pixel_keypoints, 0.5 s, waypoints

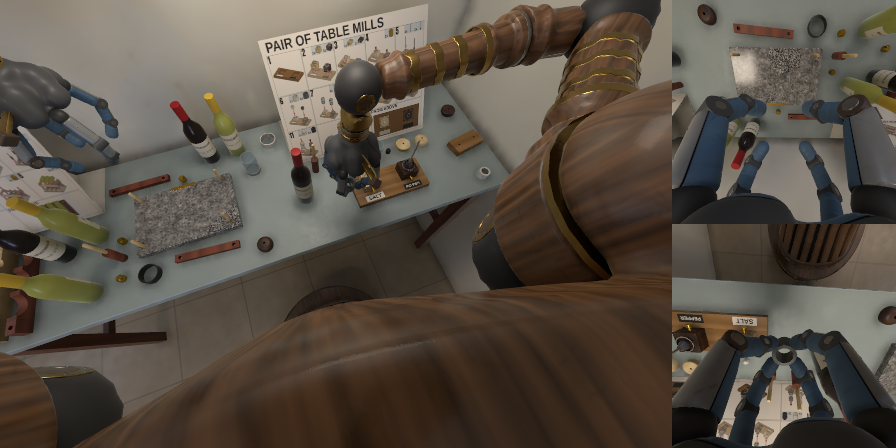R 37 -117 683, 0 40 92, -93 -34 15, 30, tips 0 -25 179, 25 0 179, 0 25 179, -24 0 178. L -523 -164 534, 0 38 93, -42 84 -34, 76, tips 0 48 179, 48 0 179, 0 -48 179, -48 0 179. Base. Camera 1620, 0 -38 -92

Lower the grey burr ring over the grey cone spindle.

R575316460569376468556371465t500512494i482500491m500483492r516500492 L195316499241408501273362497t500500500i500500500m500500500r500500500 B500500500
